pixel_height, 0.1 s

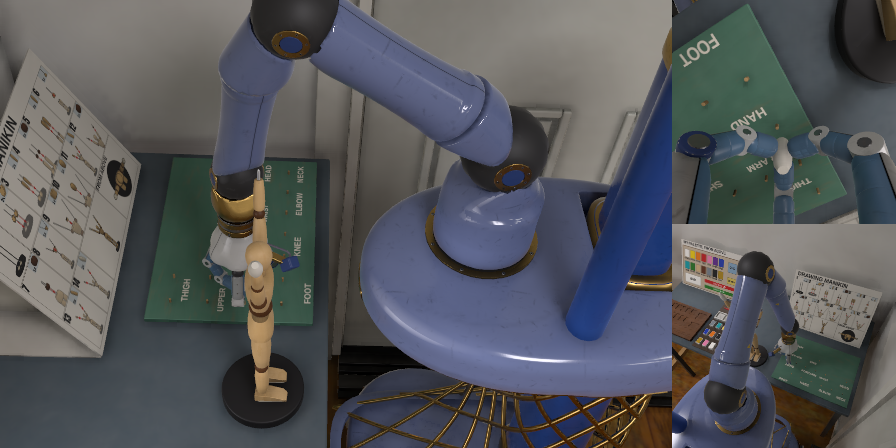R -102 1113 837, -1 100 -7, -85 -5 -52, 11, tips 0 -15 131, 11 6 131, -12 7 131. Base. Camera 1160, 3 75 66, 100 -5 0

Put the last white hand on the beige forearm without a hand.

R225286068500510498489t500506496i491494494m510495493
